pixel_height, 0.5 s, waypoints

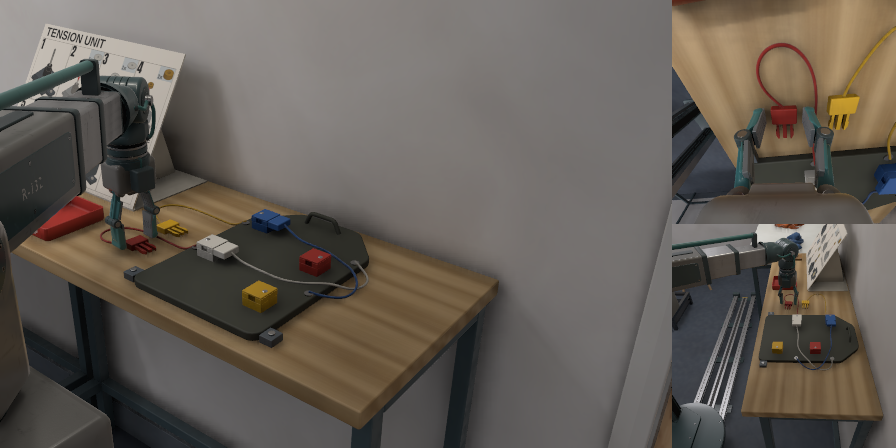R -313 534 1057, 0 100 0, 65 0 76, 48. Camera 556, 2 43 90, 100 -4 0

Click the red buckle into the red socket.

R134235018
